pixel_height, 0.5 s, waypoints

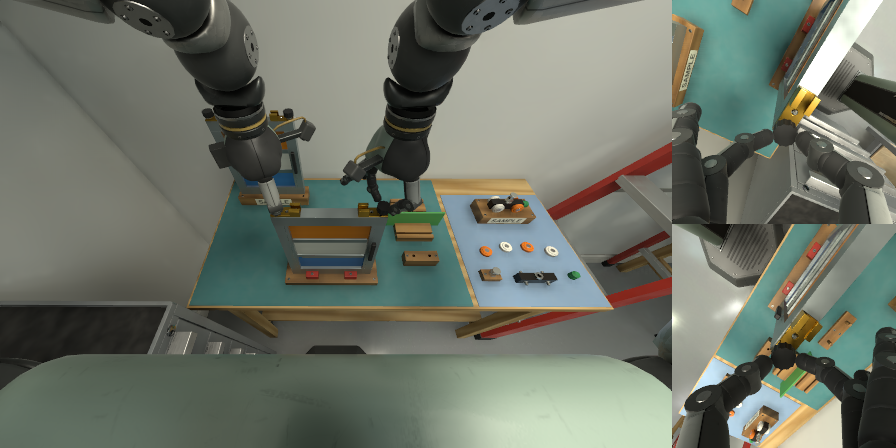R 91 314 271, 0 100 0, -65 0 76, 22, tips 0 -20 144, 23 89 140, 0 19 146, -23 77 145. L -117 314 272, 0 100 0, 42 0 -91, 20, tips 0 20 144, 23 -83 144, 0 -17 146, -23 -89 140. Base. Head 0 55. Camera 646, 0 82 57, 100 0 0

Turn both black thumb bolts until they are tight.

R385199337500371500508t500496500i500511492m500504500r500518490 L270198338500376500509t500504501i500486490m500495500r500488491 B500500500
